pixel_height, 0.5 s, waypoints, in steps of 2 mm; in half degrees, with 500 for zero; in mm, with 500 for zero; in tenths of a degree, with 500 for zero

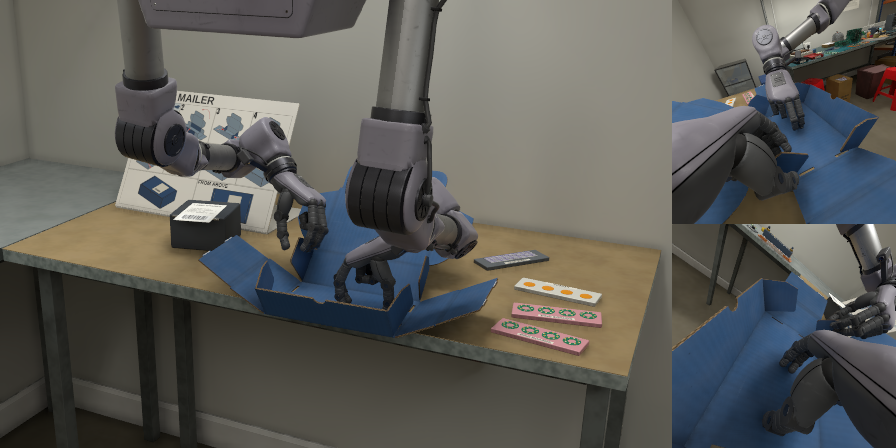R 57 598 1344, 0 100 1, -86 -1 51, 65, tips 15 7 124, 24 87 125, 5 87 125, -11 40 66, -27 38 59. L -67 536 1477, -10 92 -38, -89 8 44, 27, tips 15 -26 124, 22 -68 125, 5 -67 125, -11 -40 66, -27 -38 59. Base. Camera 1415, 0 32 95, 100 -1 0

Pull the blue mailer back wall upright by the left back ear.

R364307405500500501502t500498500i500500500m500498500r500500500l500500500 L295243439500500500486t500495500i500509500m500509500r500500500l500500500 B500500500
